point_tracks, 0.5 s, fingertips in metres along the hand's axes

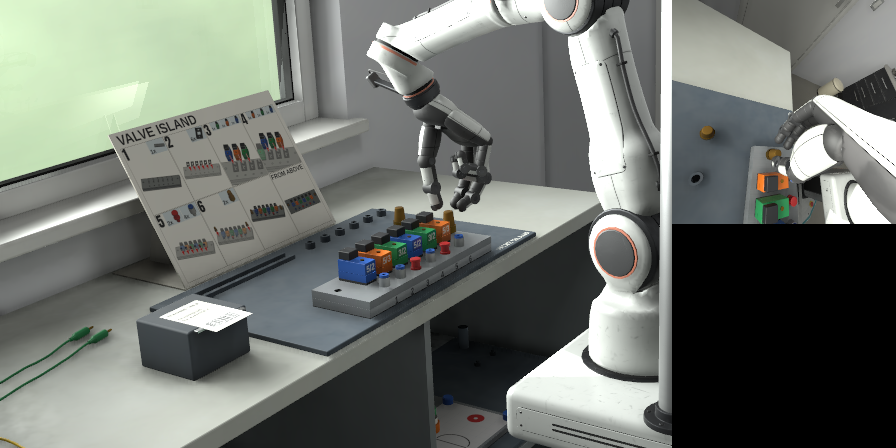R 201 -44 2003, -6 99 16, 91 -1 41, 23, tips 21 44 177, 33 89 178, 9 89 178, -14 57 94, -31 55 85. Base. Camera 656, -8 -95 -29
0: (452.5, 131.1, 1.984)
1: (436.8, 198.2, 1.994)
2: (457.9, 198.1, 2.012)
3 thumb: (0.021, 0.044, 0.177)
4 index: (0.033, 0.089, 0.178)
5 middle: (0.009, 0.089, 0.178)
6 ring: (-0.014, 0.057, 0.094)
7 little: (-0.031, 0.055, 0.085)
base: (0.000, 0.000, 0.000)

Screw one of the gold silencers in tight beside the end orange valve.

0: (452.8, 130.7, 1.979)
1: (445.1, 199.3, 1.980)
2: (448.6, 196.0, 2.021)
3 thumb: (0.021, 0.045, 0.176)
4 index: (0.034, 0.090, 0.178)
6 ring: (-0.014, 0.057, 0.093)
7 little: (-0.030, 0.055, 0.084)
